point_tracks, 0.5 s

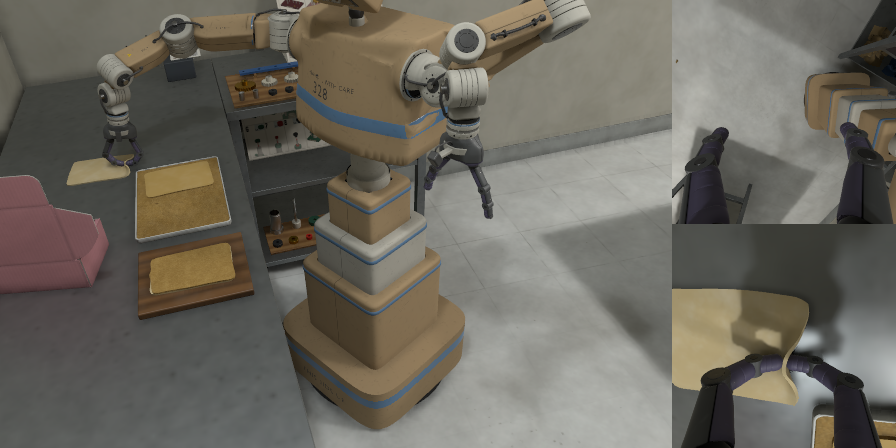R -635 -175 1792, -7 81 58, 98 -5 19, 2, tips 0 -9 132, 0 9 132. L 243 -53 1188, 6 79 60, -69 -40 60, 126, tips 0 75 146, 0 -74 147. Base. Camera 904, -6 -80 -60
0: (118.8, 129.1, 1.722)
1: (120.5, 165.0, 1.790)
2: (128.1, 164.8, 1.794)
3: (0.000, -0.009, 0.132)
4: (0.000, 0.009, 0.132)
10: (460.3, 144.0, 1.116)
11: (427.8, 183.3, 1.232)
12: (487.2, 210.9, 1.144)
13: (0.000, 0.075, 0.146)
14: (0.000, -0.074, 0.147)
base: (0.000, 0.000, 0.000)

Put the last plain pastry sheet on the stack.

0: (117.5, 121.8, 1.708)
1: (121.1, 158.3, 1.777)
2: (128.1, 158.0, 1.781)
3: (0.000, -0.002, 0.126)
4: (0.000, -0.004, 0.124)
10: (460.3, 144.0, 1.116)
11: (427.8, 183.3, 1.232)
12: (487.3, 210.8, 1.144)
